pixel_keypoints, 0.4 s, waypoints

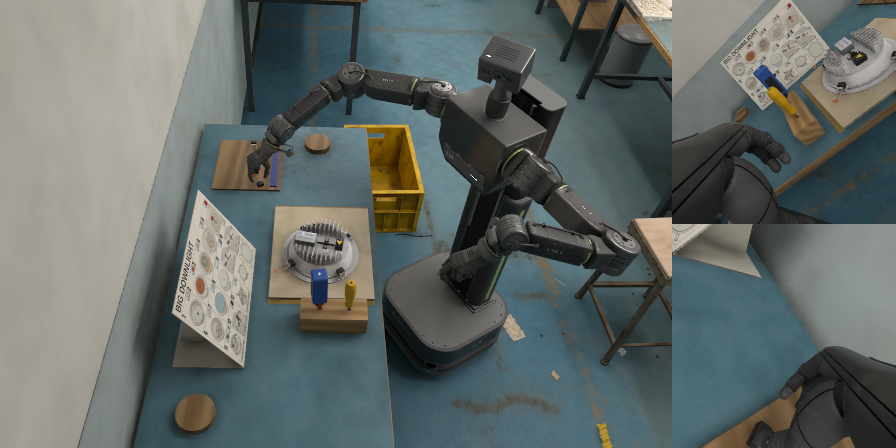R -268 -161 1985, -5 67 74, -87 33 -36, 21, tips 13 16 104, 13 63 105, 6 37 62, -8 34 55, -18 33 50. L 319 135 1502, -5 68 74, 99 -5 10, 53, tips 13 -7 104, 20 -72 105, 5 -72 105, -9 -34 55, -18 -32 50. Base. Camera 1410, 5 -68 -74

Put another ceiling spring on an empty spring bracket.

R421388505428424504417429504t500500500i500500500m500500500r500500500l500500500 L629531500634574500605577500t500502500i500500500m500500500r500500499l501500499 B500500500
